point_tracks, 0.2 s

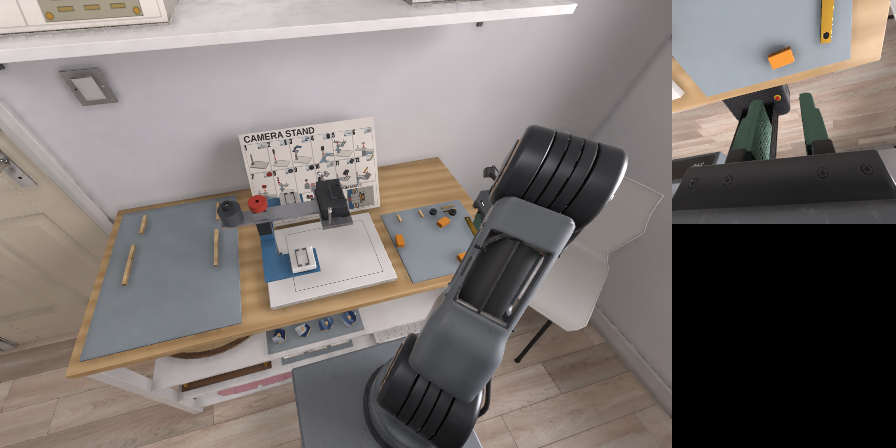R 395 1 748, -1 65 76, 99 -11 10, 32. Base. Head -15 50. Camera 738, 0 -64 -77
0: (506.8, 189.7, 0.657)
1: (476.2, 224.6, 0.746)
2: (494.6, 222.5, 0.751)
base: (0.000, 0.000, 0.000)
head: (-0.261, 0.872)

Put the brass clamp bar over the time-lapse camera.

0: (508.2, 195.8, 0.703)
1: (479.0, 227.5, 0.792)
2: (496.6, 225.9, 0.797)
head: (-0.260, 0.872)
